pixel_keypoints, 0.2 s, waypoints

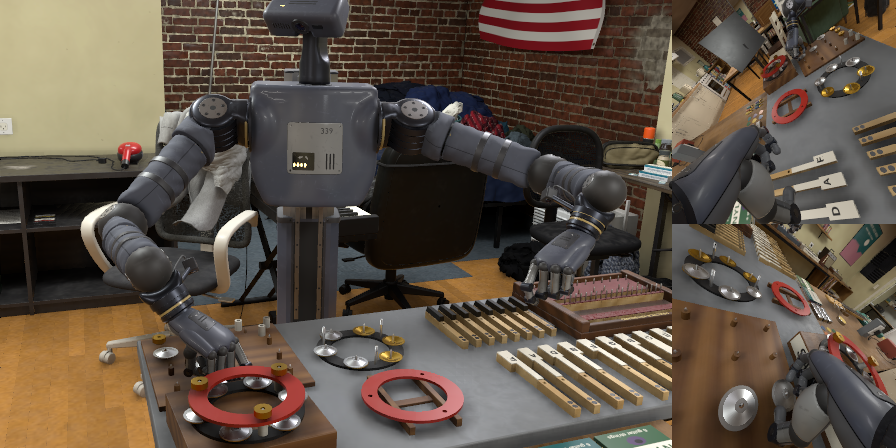R -197 265 1147, -1 96 28, 95 9 -28, 23, tips 17 20 106, 17 72 107, 6 44 72, -10 40 64, -22 40 58. L 370 140 1218, -3 96 27, 82 -13 56, 31, tips 16 -15 107, 16 -79 108, 6 -44 74, -9 -40 66, -21 -39 59. Base. Camera 584, 3 -96 -27

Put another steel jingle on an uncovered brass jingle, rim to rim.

R378635500373732498387736502t500504499i501494498m500500497r500500497l501500498 L716520500716613499699620501t500500500i500500500m500500500r500500500l500500500 B500500500
